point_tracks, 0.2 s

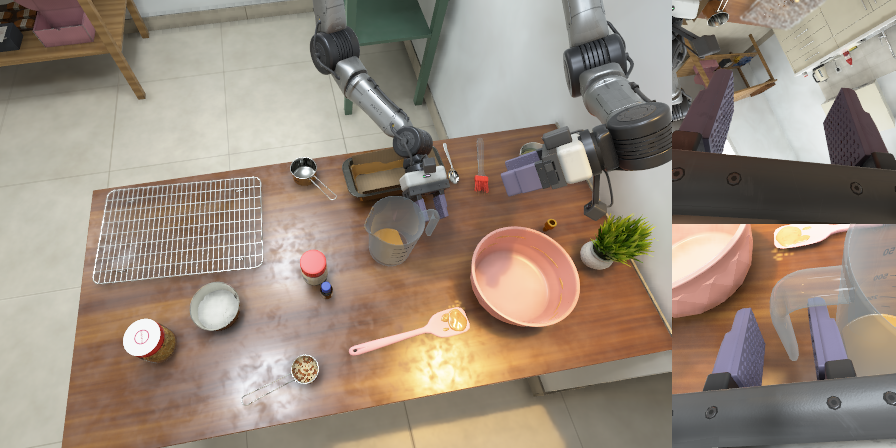R 219 -20 901, 24 96 -11, -96 22 -15, 36. L 294 -79 655, -80 25 54, -44 37 -82, 70. Base. Camera 896, -1 -45 -89
0: (417.9, 164.1, 0.914)
1: (443.1, 211.6, 0.905)
2: (420.3, 217.0, 0.896)
10: (597.3, 149.1, 0.590)
11: (511.0, 182.8, 0.618)
12: (514.8, 168.0, 0.692)
base: (0.000, 0.000, 0.000)

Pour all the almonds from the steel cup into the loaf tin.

0: (414.2, 152.3, 0.918)
1: (439.3, 199.5, 0.909)
2: (416.6, 204.8, 0.900)
10: (596.9, 149.0, 0.590)
11: (510.7, 182.6, 0.618)
12: (514.5, 167.8, 0.692)
